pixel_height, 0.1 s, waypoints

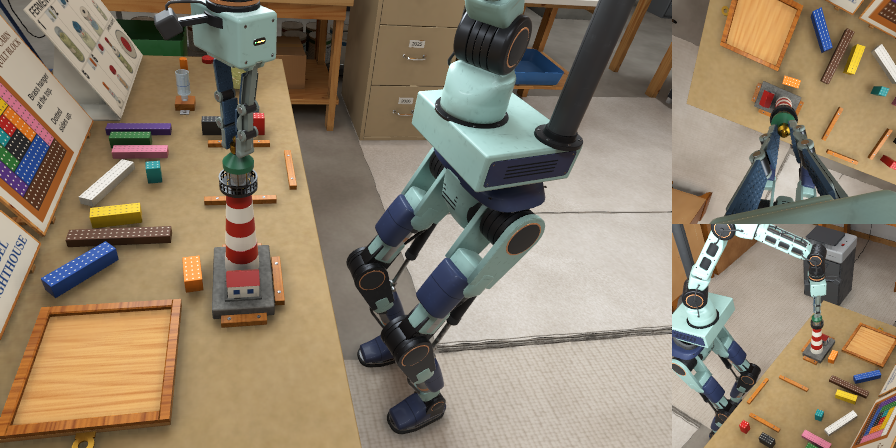R -108 366 621, -1 100 0, -74 0 67, 19. Camera 644, 6 64 77, 100 -9 0

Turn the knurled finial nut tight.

R236137278500504500481
